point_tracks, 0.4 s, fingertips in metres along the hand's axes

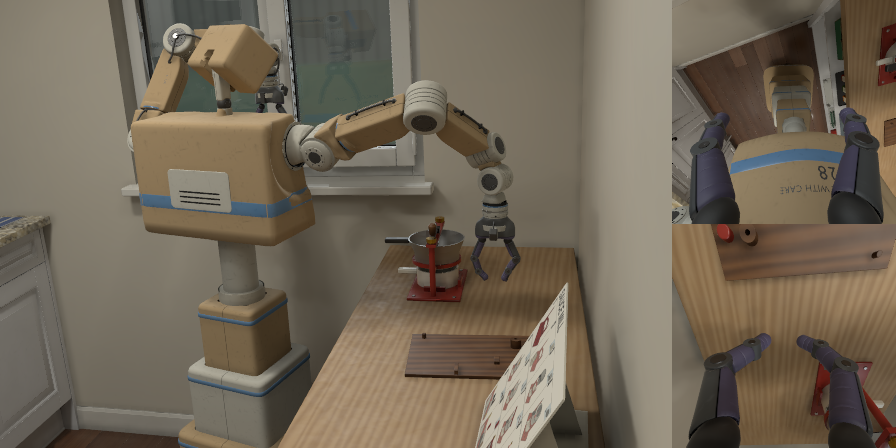R 382 122 1775, 5 96 27, -96 -3 29, 30, tips 0 -23 146, 0 23 147. L -184 -255 2158, 7 96 28, 87 8 -48, 126, tips 0 75 146, 0 -74 147. Base. Camera 783, -7 -96 -29
0: (494.1, 225.9, 1.742)
1: (504.3, 274.3, 1.768)
2: (483.3, 273.3, 1.782)
3 thumb: (0.000, -0.023, 0.146)
4 index: (0.000, 0.023, 0.147)
10: (268.3, 94.6, 2.124)
11: (293.3, 136.5, 2.123)
12: (251.7, 135.3, 2.193)
13 thumb: (0.000, 0.075, 0.146)
14 index: (0.000, -0.074, 0.147)
base: (0.000, 0.000, 0.000)

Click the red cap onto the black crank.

0: (518.6, 259.4, 1.660)
1: (529.7, 309.5, 1.685)
2: (507.6, 308.3, 1.700)
3 thumb: (0.000, -0.024, 0.146)
